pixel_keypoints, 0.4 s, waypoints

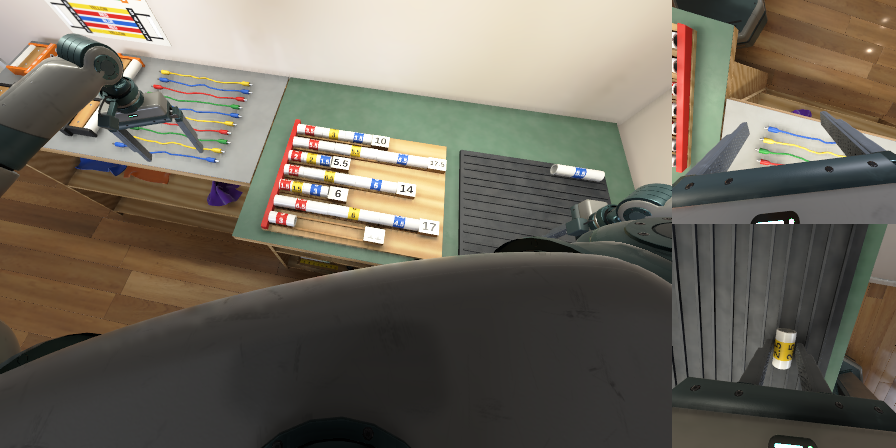R 589 66 727, 0 38 93, -19 91 -37, 42. L -446 -199 714, 0 38 92, -98 19 -8, 128. Base. Head -12 68. Camera 1533, 0 -38 -93

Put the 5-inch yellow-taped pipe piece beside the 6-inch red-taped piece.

R746511499708523494709544504 L308341500 B500500500 E501500
